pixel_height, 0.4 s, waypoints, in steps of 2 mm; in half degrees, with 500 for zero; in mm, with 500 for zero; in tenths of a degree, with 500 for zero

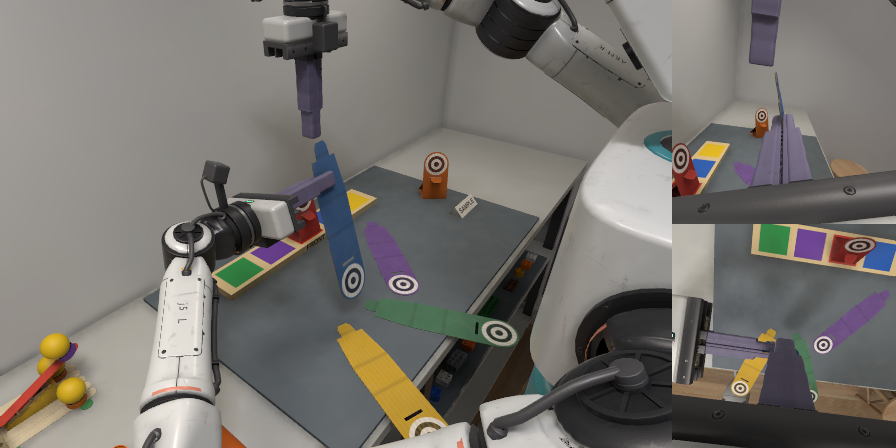R -41 238 659, 0 100 0, 63 0 77, 0. L -21 314 631, 64 0 77, 74 -29 -61, 0. Base. Camera 1412, 0 53 84, 100 1 0

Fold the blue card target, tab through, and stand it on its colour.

R317141578501500501500 L324179549502500502500 B500500500
